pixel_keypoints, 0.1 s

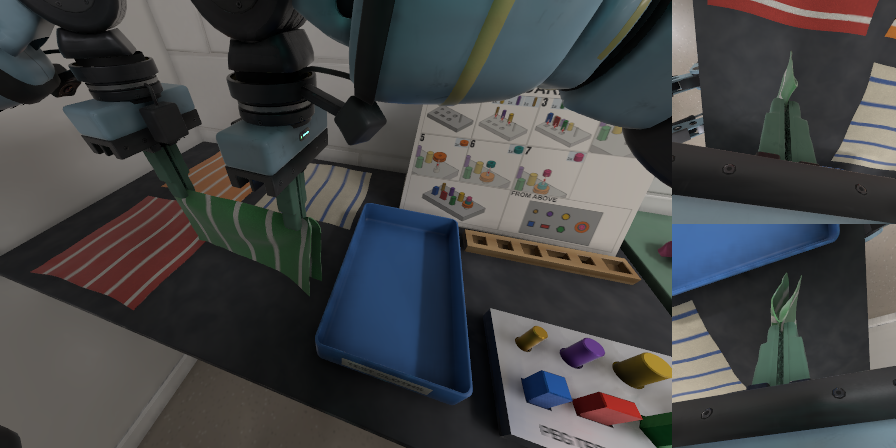R -51 -9 287, 0 73 68, -37 63 -68, 2. L -225 -54 336, 0 73 68, 36 -64 68, 2. Base. Head 6 43. Camera 362, 0 -73 -68

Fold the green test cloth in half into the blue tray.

R446333504466476508456495497 L298308494354438500339453491 B500500500
